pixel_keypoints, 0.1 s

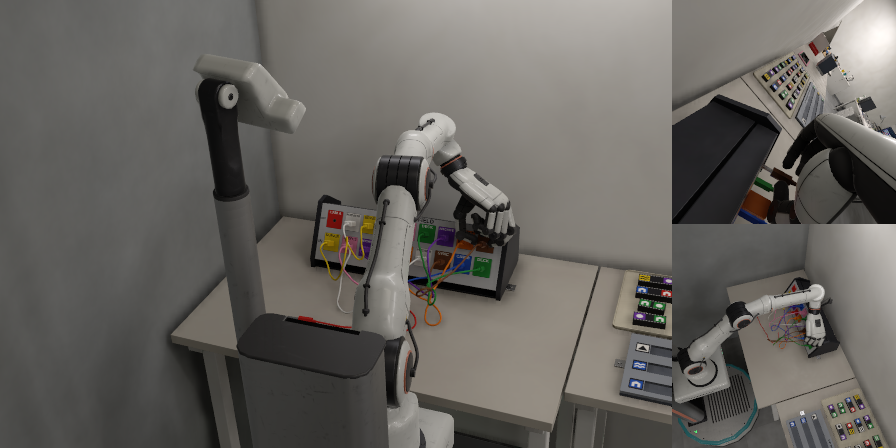R 346 54 1965, -6 96 26, 92 15 -36, 10, tips 24 44 155, 25 89 157, 9 61 105, -14 57 94, -30 55 85. Base. Camera 1178, -7 -87 -50

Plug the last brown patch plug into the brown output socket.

R649462488638533494647536495i500499500m500500500r500500500l500500500
